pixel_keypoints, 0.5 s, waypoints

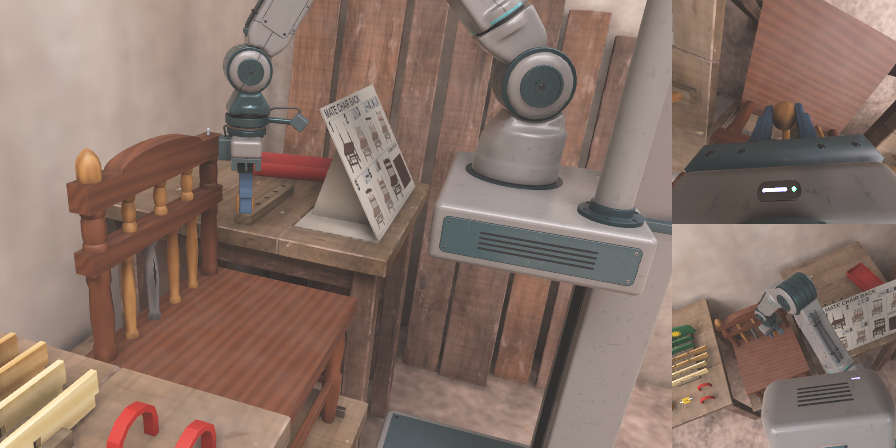R -155 -37 960, -7 92 38, 14 39 -91, 30. Base. Camera 1255, 8 -92 -38

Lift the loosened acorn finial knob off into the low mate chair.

R405485541409571534398585545 B500500500
